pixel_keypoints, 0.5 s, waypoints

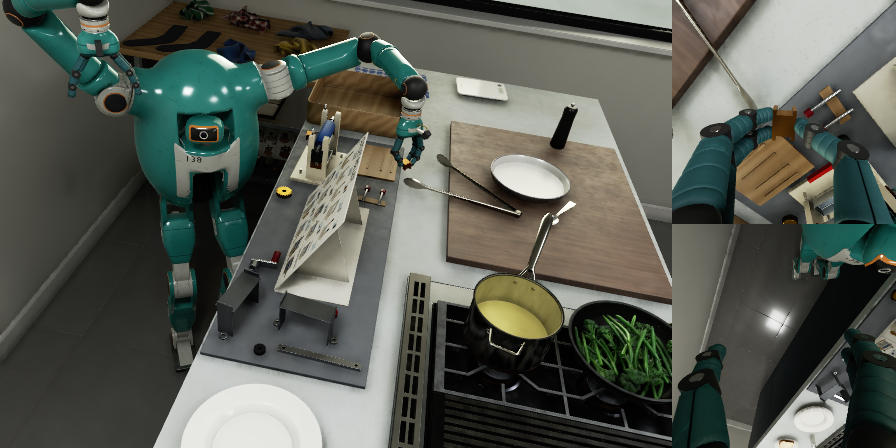R -553 -323 1392, -10 78 62, 93 -15 34, 126, tips 0 -75 146, 12 74 147, -12 74 147. L 215 -196 1798, -5 83 56, -83 28 -48, 20, tips 0 19 145, 12 -18 146, -12 -18 146. Base. Camera 1078, 10 -78 -62

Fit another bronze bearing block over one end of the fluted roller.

R261228497235304498300298497 L572352497564407500571404496t500483493i500513495m500512496 B589444597
